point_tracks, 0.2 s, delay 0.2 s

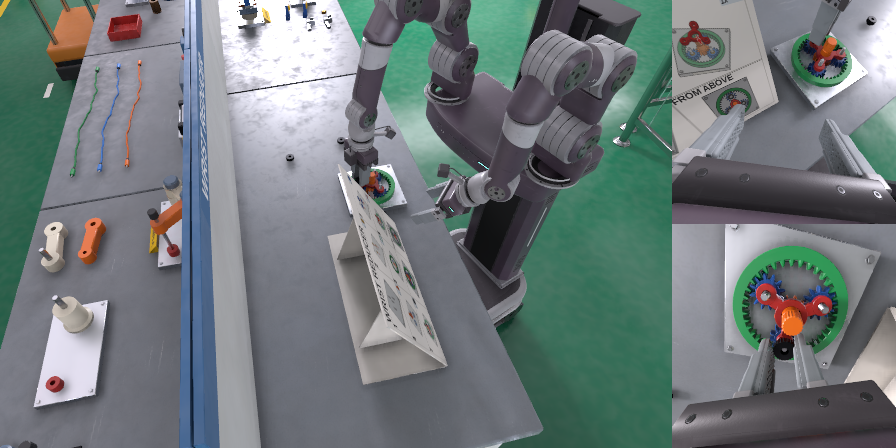R 71 -134 1276, 3 64 77, 56 62 -54, 26. L 229 -48 1136, -58 19 79, 50 -69 53, 90. Base. Camera 974, -4 -63 -77
0: (360.0, 144.2, 1.184)
1: (354.9, 172.0, 1.289)
2: (364.3, 181.0, 1.264)
10: (462.0, 193.3, 1.041)
11: (432.6, 190.6, 1.165)
12: (415.6, 219.1, 1.107)
base: (0.000, 0.000, 0.000)

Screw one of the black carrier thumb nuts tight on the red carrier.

0: (359.6, 144.2, 1.183)
1: (360.8, 172.3, 1.286)
2: (357.7, 180.8, 1.265)
10: (462.0, 193.4, 1.041)
11: (432.6, 190.7, 1.165)
12: (415.6, 219.2, 1.107)
